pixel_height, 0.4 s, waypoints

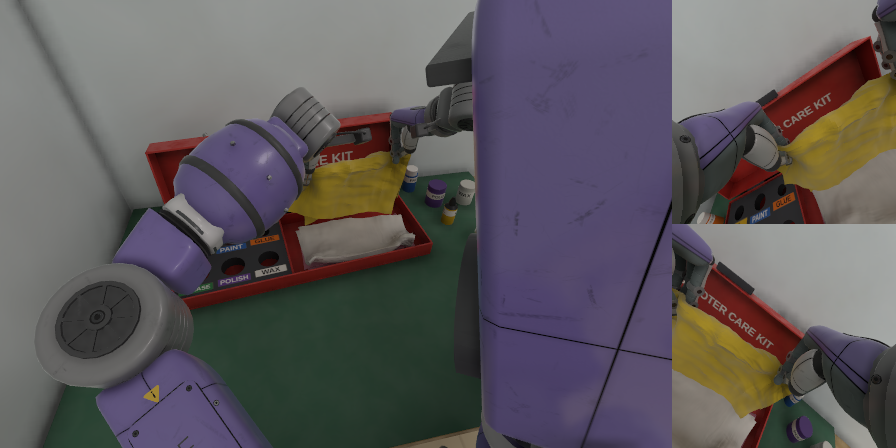R 123 356 585, -9 98 20, -39 -22 89, 0, tips 11 51 118, 20 40 121, 2 59 125, -13 47 122. L -56 367 532, -1 98 18, 29 18 -94, 0, tips 13 -39 124, 22 -49 125, 3 -48 126, -13 -47 122. Base. Camera 550, 0 68 73, 100 0 0

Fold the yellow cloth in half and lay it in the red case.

R394161181500500500500t508524485i498483489m502487493r500501500 L304176180502500505500t508458474i495527485m503515491r500500500
